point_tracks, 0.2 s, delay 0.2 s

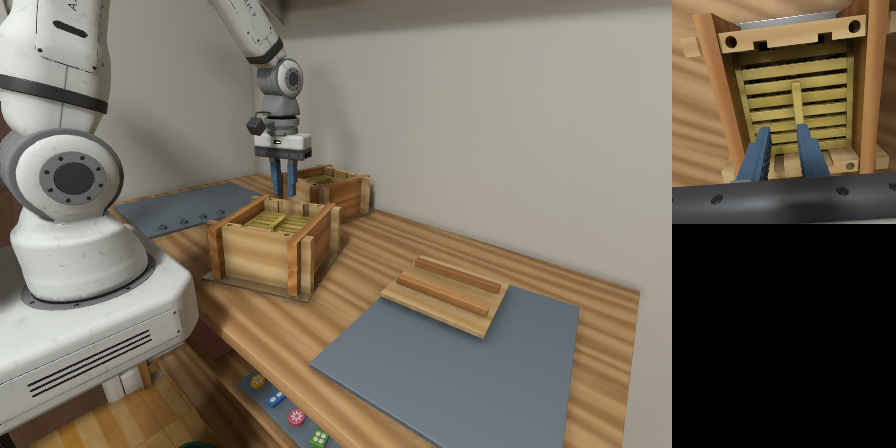R -112 -75 739, -2 92 39, -94 -15 30, 25. Base. Camera 413, 2 -92 -39
0: (281.6, 132.6, 0.691)
1: (293.1, 190.0, 0.732)
2: (274.8, 187.5, 0.746)
base: (0.000, 0.000, 0.000)

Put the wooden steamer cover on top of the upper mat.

0: (332.7, 128.8, 0.666)
1: (339.8, 190.1, 0.696)
2: (323.6, 184.7, 0.729)
